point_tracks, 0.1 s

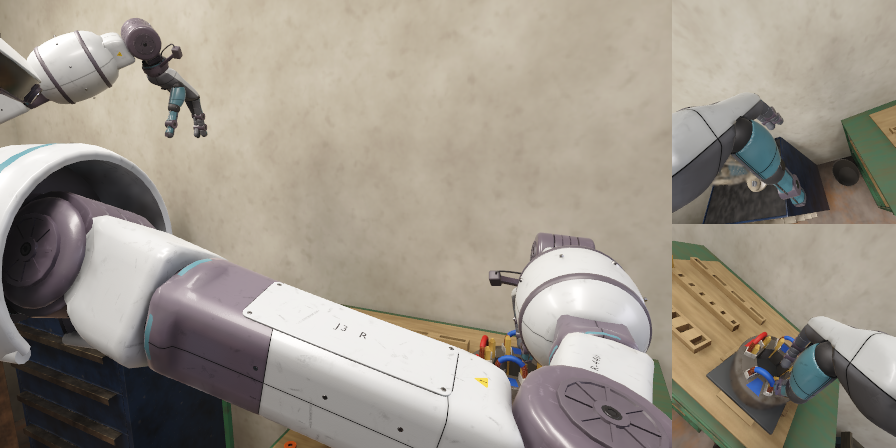R 373 242 884, 3 97 25, 24 -25 94, 12, tips 21 35 153, 23 81 155, 9 53 87. L -413 -256 1239, 3 98 20, -30 20 -93, 119, tips 21 14 152, 30 -130 154, 6 -130 154. Base. Camera 582, -3 -98 -20
0: (528.8, 289.0, 0.854)
1: (525.4, 349.7, 0.869)
2: (522.9, 341.6, 0.899)
3: (0.021, 0.035, 0.153)
4: (0.023, 0.081, 0.155)
5: (0.009, 0.053, 0.087)
10: (181.1, 85.0, 1.214)
11: (169.1, 130.5, 1.174)
12: (199.9, 130.0, 1.304)
13: (0.021, 0.014, 0.152)
14: (0.030, -0.130, 0.154)
15: (0.006, -0.130, 0.154)
base: (0.000, 0.000, 0.000)

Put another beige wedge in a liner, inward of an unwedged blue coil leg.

0: (515.6, 276.3, 0.867)
1: (512.9, 336.4, 0.882)
2: (509.6, 328.7, 0.913)
3: (0.022, 0.034, 0.153)
5: (0.009, 0.053, 0.090)
10: (180.9, 84.9, 1.214)
11: (168.8, 130.4, 1.174)
12: (199.8, 129.9, 1.303)
